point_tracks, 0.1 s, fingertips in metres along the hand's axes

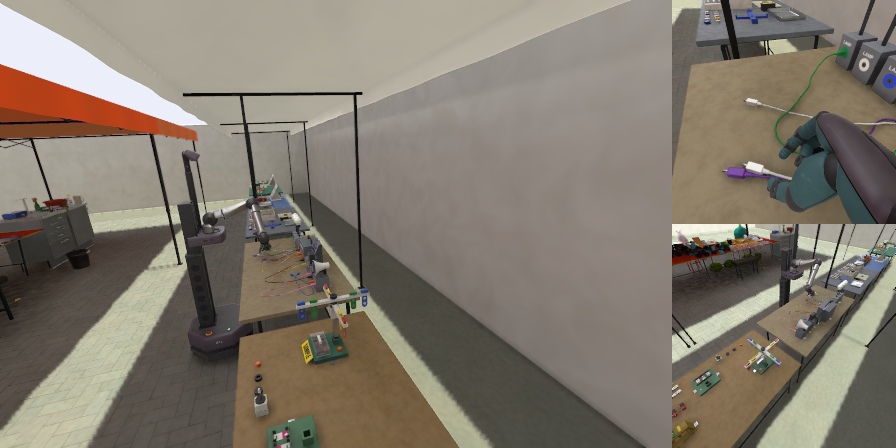R -634 229 2389, -48 77 43, 36 -27 89, 14, tips 15 26 124, 15 67 125, 6 43 74, -10 40 66, -22 39 60. Base. Camera 882, -5 -96 -27
0: (265.9, 239.3, 2.338)
1: (259.4, 250.5, 2.373)
2: (261.8, 249.1, 2.404)
3 thumb: (0.015, 0.026, 0.124)
4 index: (0.015, 0.067, 0.125)
5 middle: (0.006, 0.043, 0.074)
6 ring: (-0.010, 0.040, 0.066)
7 little: (-0.022, 0.039, 0.060)
base: (0.000, 0.000, 0.000)

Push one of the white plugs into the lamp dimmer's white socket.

0: (265.7, 240.2, 2.340)
1: (259.3, 251.3, 2.376)
2: (261.7, 249.9, 2.407)
3 thumb: (0.014, 0.026, 0.124)
5 middle: (0.006, 0.044, 0.074)
7 little: (-0.021, 0.039, 0.060)
